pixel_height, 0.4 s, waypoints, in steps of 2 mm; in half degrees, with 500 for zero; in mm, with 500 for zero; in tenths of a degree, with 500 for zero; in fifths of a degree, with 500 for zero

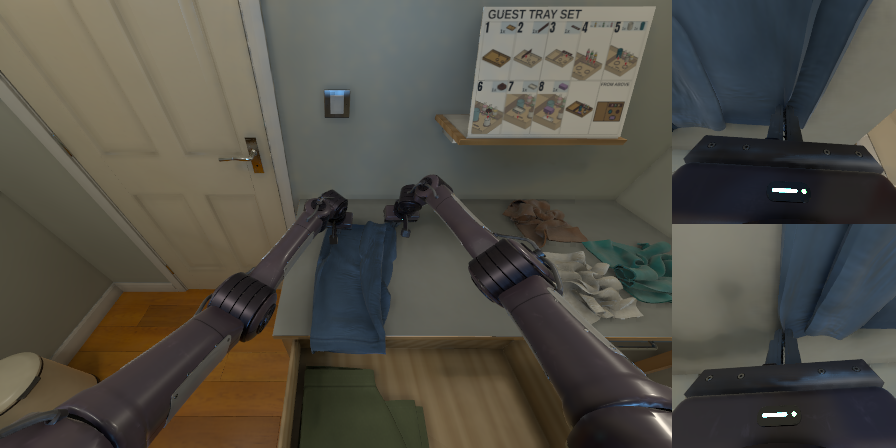R 222 587 623, 0 90 43, -100 0 0, 2. L 4 591 593, 6 91 41, -99 0 14, 2. Base. Head 0 43. Camera 1414, 0 69 73, 100 0 0

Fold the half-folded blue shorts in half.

R393223414499500499498 L336229412498500500498 B500500500 E497500
